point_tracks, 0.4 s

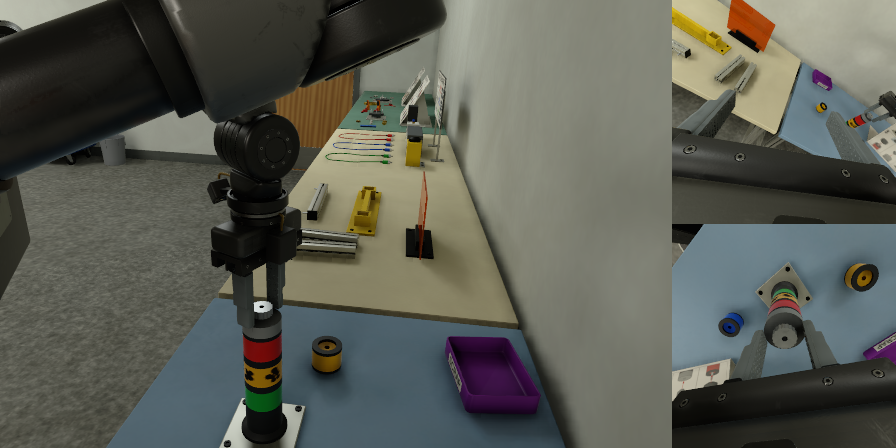R -95 104 610, -4 93 37, 54 -29 79, 44. L -404 -247 1021, 89 44 9, 5 9 -99, 110. Base. Camera 528, 4 -93 -37
0: (257.5, 217.0, 0.566)
1: (242.0, 317.5, 0.585)
2: (276.0, 295.4, 0.636)
10: (89.3, 78.9, 1.010)
11: (131.5, 100.5, 0.956)
12: (152.8, 109.8, 1.085)
base: (0.000, 0.000, 0.000)

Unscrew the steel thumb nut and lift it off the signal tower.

0: (258.2, 216.7, 0.566)
1: (253.8, 309.9, 0.601)
2: (266.9, 301.7, 0.620)
10: (89.5, 78.8, 1.010)
11: (131.8, 100.5, 0.956)
12: (153.0, 109.8, 1.085)
